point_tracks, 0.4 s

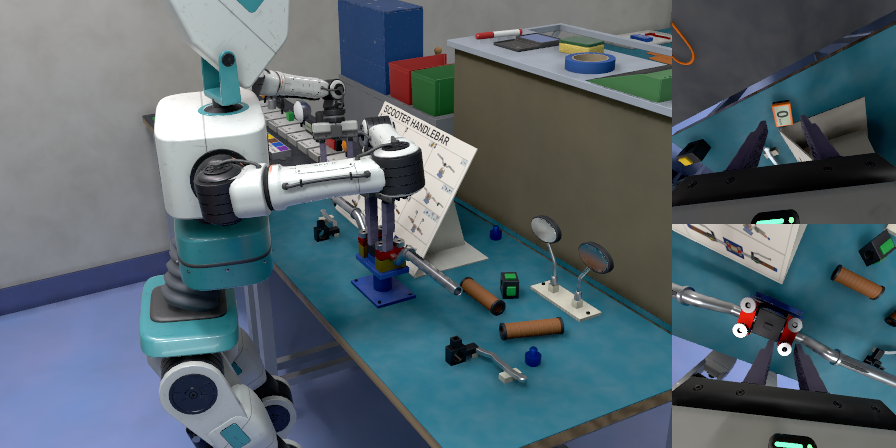R 99 41 1788, 4 91 41, 64 29 -71, 37. L 8 -135 2371, 7 98 17, 99 -9 10, 62. Base. Camera 930, -5 -91 -41
0: (378.2, 191.4, 1.739)
1: (370.8, 237.3, 1.809)
2: (388.1, 245.2, 1.768)
10: (334.6, 136.5, 2.352)
11: (351.2, 176.0, 2.375)
12: (323.9, 178.4, 2.368)
base: (0.000, 0.000, 0.000)

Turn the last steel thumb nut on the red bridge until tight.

0: (378.1, 191.7, 1.739)
1: (374.0, 241.0, 1.792)
2: (384.6, 242.1, 1.784)
10: (334.5, 136.5, 2.352)
11: (351.2, 176.0, 2.375)
12: (323.8, 178.3, 2.368)
